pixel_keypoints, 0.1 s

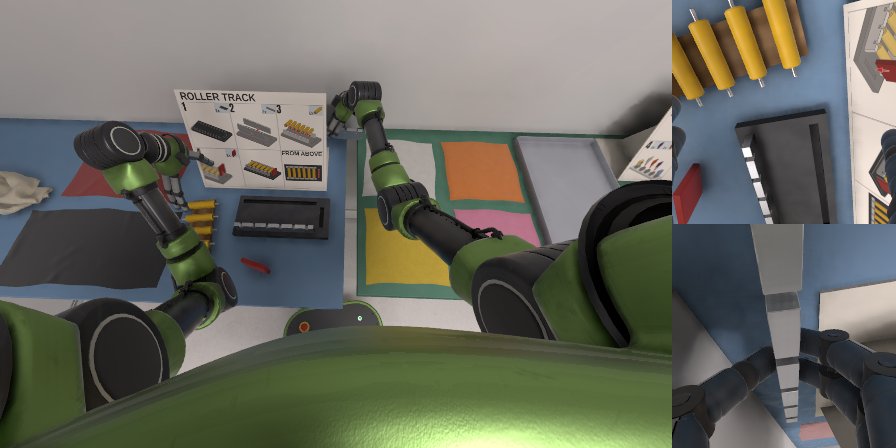R -27 -341 905, -50 35 79, -8 89 -45, 5, tips 0 -11 144, 12 12 146, -12 12 147. L -382 -110 681, 0 40 91, 31 -87 38, 126, tips 0 76 146, 12 -74 147, -12 -74 147. Base. Head -9 66. Camera 1544, 0 -41 -91

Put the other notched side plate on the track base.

R516319487498353485497358491t500528483i500478490m500475487 L333395500373407500345472500t500500500i500500500m500500500 B500500500
